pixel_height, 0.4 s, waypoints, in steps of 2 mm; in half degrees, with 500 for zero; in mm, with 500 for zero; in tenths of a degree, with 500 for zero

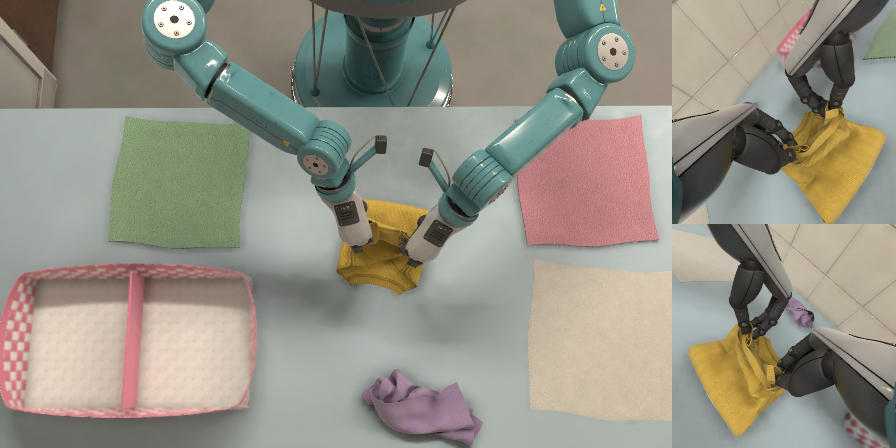R 43 1175 275, 14 98 12, 20 9 -98, 0, tips 13 44 123, 21 54 125, 4 53 125. L 135 1175 251, -10 98 16, 48 -10 87, 0, tips 17 -43 123, 27 -53 125, 4 -51 123. Base. Camera 2042, 0 97 23, 100 0 0

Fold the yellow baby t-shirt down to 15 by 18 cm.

R359240421502500501500t505524487i498481491m501492495 L410253421501501499500t502475487i493516492m500506497 B500500500
